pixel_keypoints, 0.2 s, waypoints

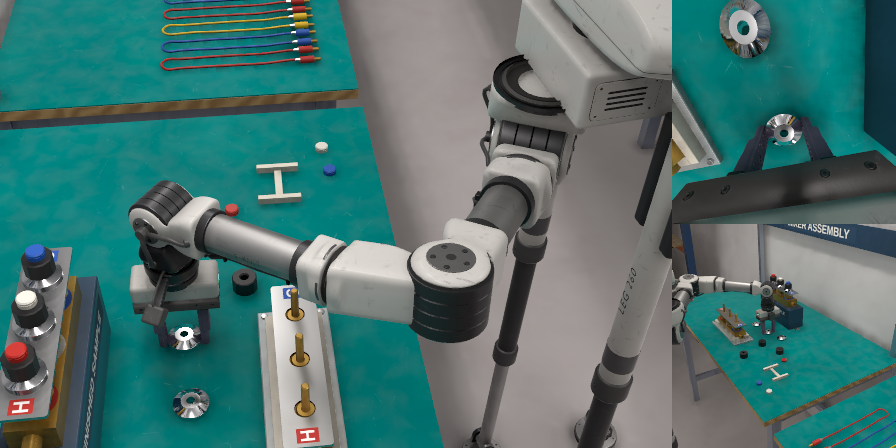R -209 153 1239, 0 74 67, -99 7 -8, 46. Base. Camera 959, 0 -74 -67

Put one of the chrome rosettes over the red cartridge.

R337564493368654493327659494 B500500500
